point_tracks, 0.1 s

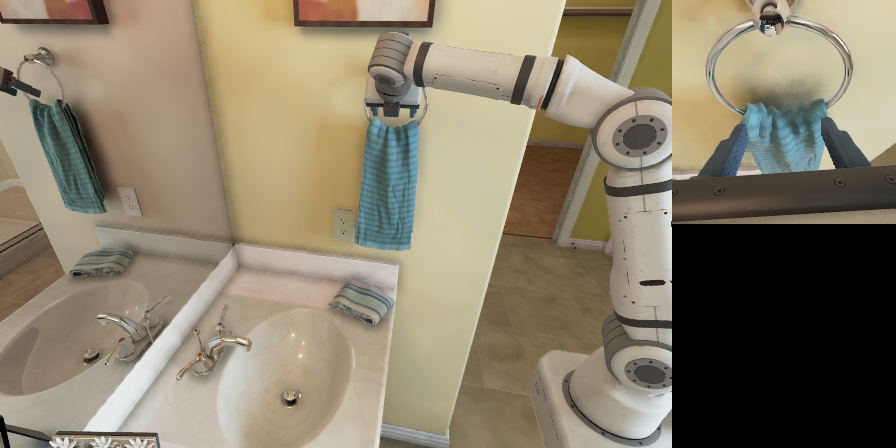R 135 -262 845, 17 9 98, 98 10 -18, 74. Camera 1694, 0 -86 -51
0: (392.1, 86.6, 0.727)
1: (372.8, 109.1, 0.853)
2: (413.5, 111.0, 0.836)

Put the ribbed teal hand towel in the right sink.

0: (392.1, 91.6, 0.760)
1: (375.4, 112.7, 0.885)
2: (410.4, 114.3, 0.871)
